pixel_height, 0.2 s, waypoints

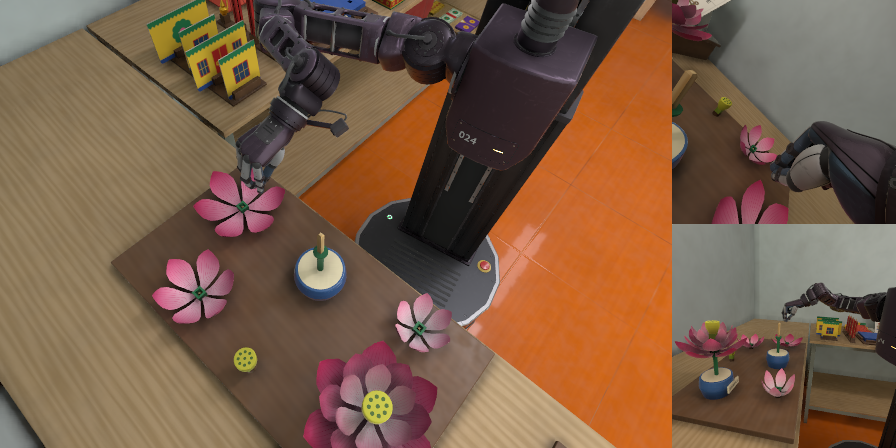R -111 563 414, -24 95 -20, -62 -31 -72, 0, tips 12 35 104, 20 40 105, 5 41 105, -8 34 53, -17 33 48. Base. Camera 752, 3 86 52, 100 -4 0

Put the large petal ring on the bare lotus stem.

R250179187506482503503t500493500i500510501m501510500r500500501l500500501 B500500500
